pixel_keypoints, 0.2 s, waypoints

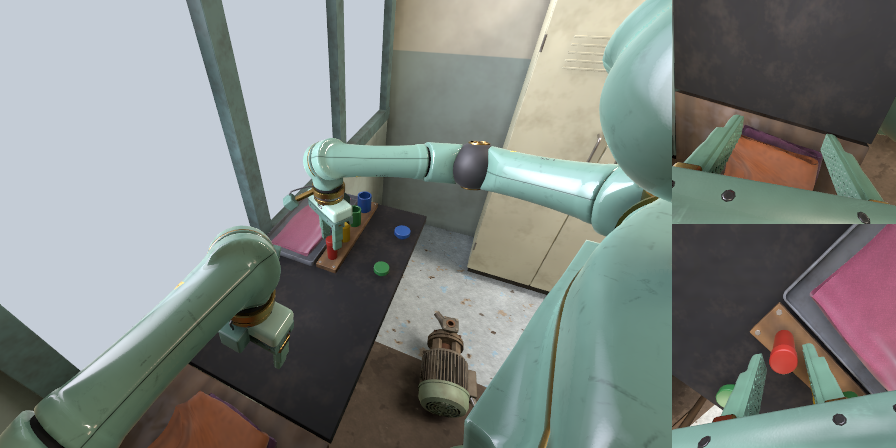R -11 34 763, 4 76 65, -55 -52 65, 39. L -127 192 507, -11 70 70, 89 38 -24, 80. Base. Camera 1377, -4 -76 -65

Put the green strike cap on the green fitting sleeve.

R492456495 L413620500446702500394657500 B500500500
